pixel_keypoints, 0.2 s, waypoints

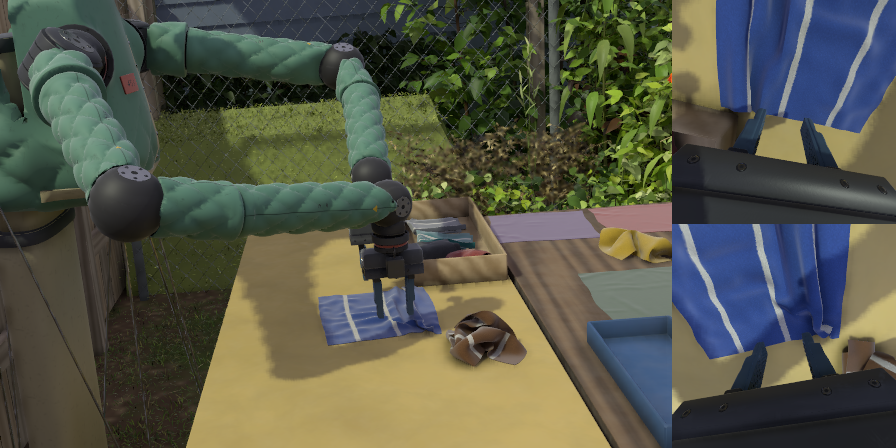R 112 163 1727, 8 96 27, 99 -11 9, 46. L 92 105 1940, 8 96 27, -100 9 -3, 46. Base. Camera 679, -8 -96 -27

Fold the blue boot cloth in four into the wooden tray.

R561535502547627502583621502 L544491500529574500566569500 B500500500
